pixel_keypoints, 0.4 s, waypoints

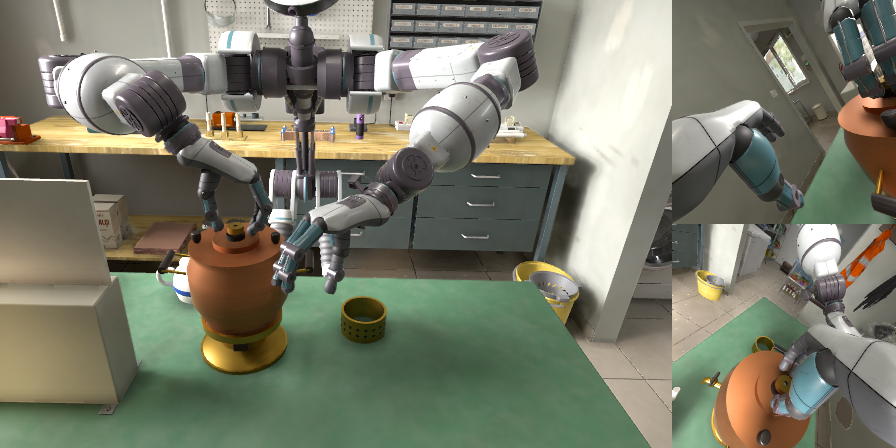R -189 -3 855, -2 90 43, 100 1 3, 45, tips 21 25 153, 30 91 154, 6 90 155. L -44 92 739, -37 93 5, 59 19 78, 100, tips 21 2 153, 29 -118 155, 6 -118 155. Base. Camera 1482, 2 -90 -43

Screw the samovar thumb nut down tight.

R392405499381504474414489522t500500500m500501500 L499481500493587497448577503t500500500i500500500m500500500 B500500500
